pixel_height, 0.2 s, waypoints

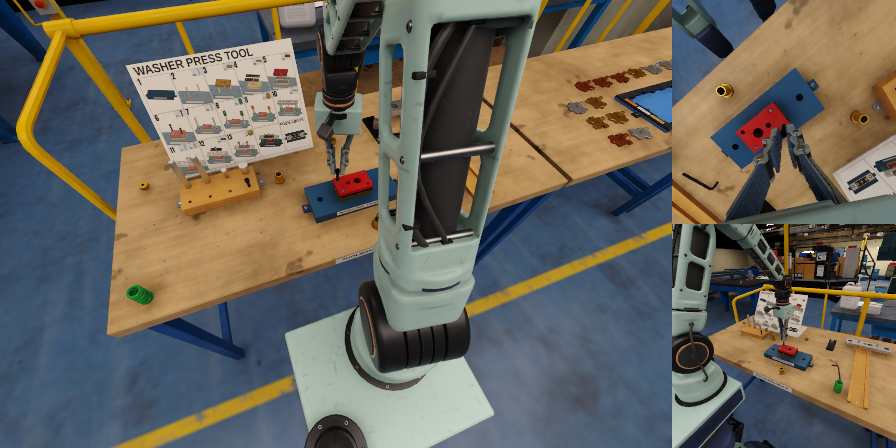R 4 507 494, 0 100 0, -100 0 5, 11. Base. Camera 624, 0 85 53, 100 0 0

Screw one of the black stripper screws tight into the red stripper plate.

R337166112500500500496
